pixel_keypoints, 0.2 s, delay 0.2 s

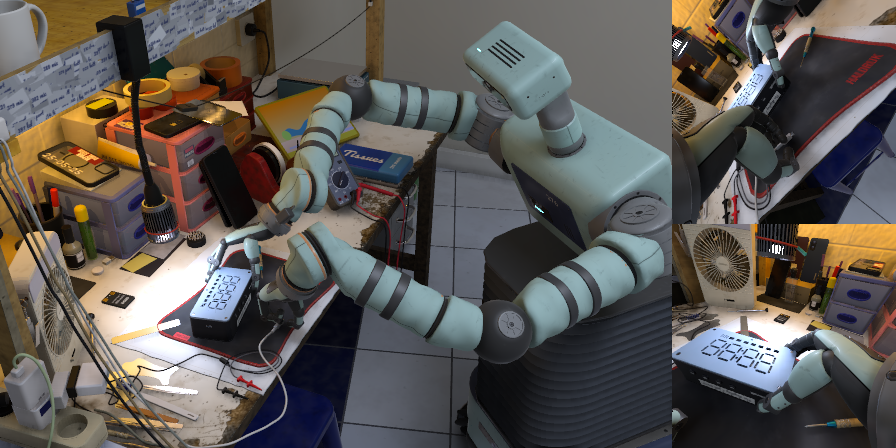R -181 100 1221, -16 99 -5, -96 -15 24, 67, tips 10 -1 105, 20 81 107, 5 76 106. L -84 169 1147, 13 84 52, 87 15 -46, 2, tips 14 -28 91, 15 -50 92, 5 -36 62. Camera 780, -2 -84 -55

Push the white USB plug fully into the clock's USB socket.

R408489503415594505378584502t501546495i497470500m500489498 L437568501456658500443653502t500500500i500500501m500500499
